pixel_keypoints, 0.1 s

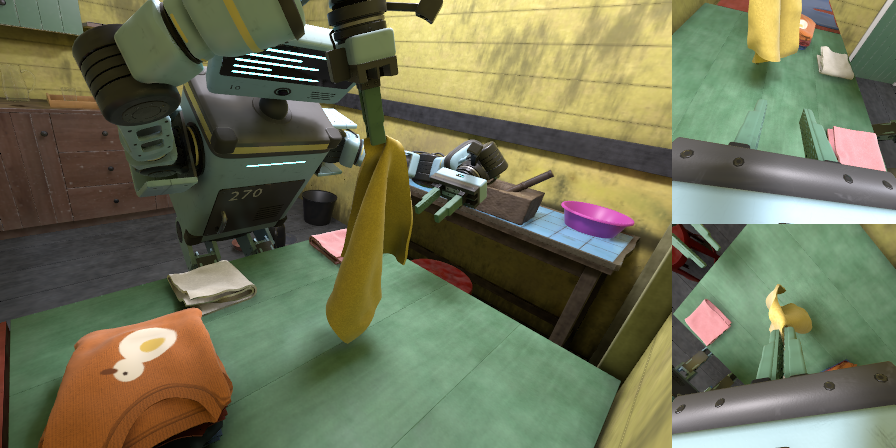R 55 -124 451, 21 86 46, 17 43 -89, 4. L 198 -27 688, -74 57 -35, -62 -37 70, 40. Base. Camera 1203, 12 -91 -41

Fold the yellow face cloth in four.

R524217499536362494542365503 L626435497 B500500500
